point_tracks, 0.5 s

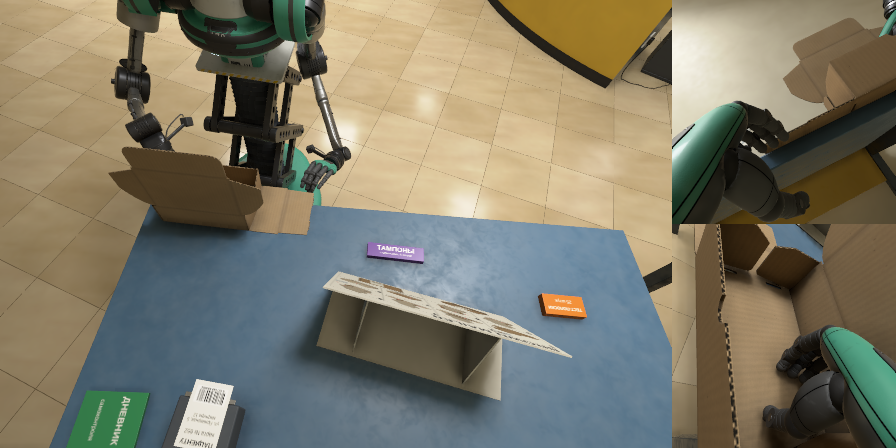R -395 -72 1001, -7 58 81, 75 56 -34, 40, tips 15 20 125, 21 74 125, 4 75 125, -12 75 121, -28 77 109. L -92 -108 1110, -44 87 -24, 6 29 95, 60, tips 15 -9 124, 21 -84 126, 4 -84 125, -13 -85 122, -28 -86 109. Base. Camera 1631, 4 -52 -85
0: (182.7, 167.0, 0.904)
1: (188.0, 191.7, 1.011)
2: (201.1, 203.2, 0.990)
3: (0.015, 0.020, 0.125)
4: (0.021, 0.074, 0.125)
5: (0.004, 0.075, 0.125)
6: (-0.012, 0.075, 0.121)
7: (-0.028, 0.077, 0.109)
10: (322.8, 156.9, 1.139)
11: (307.2, 193.3, 1.149)
12: (303.7, 183.4, 1.072)
13: (0.015, -0.009, 0.124)
14: (0.021, -0.084, 0.126)
15: (0.004, -0.084, 0.125)
16: (-0.013, -0.085, 0.122)
17: (-0.028, -0.086, 0.109)
base: (0.000, 0.000, 0.000)

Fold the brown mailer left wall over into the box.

0: (183.8, 170.3, 0.915)
1: (189.5, 194.4, 1.023)
2: (202.3, 205.7, 1.002)
3: (0.018, 0.020, 0.125)
5: (0.004, 0.075, 0.126)
10: (316.7, 165.3, 1.117)
11: (304.3, 203.7, 1.121)
12: (301.1, 193.7, 1.045)
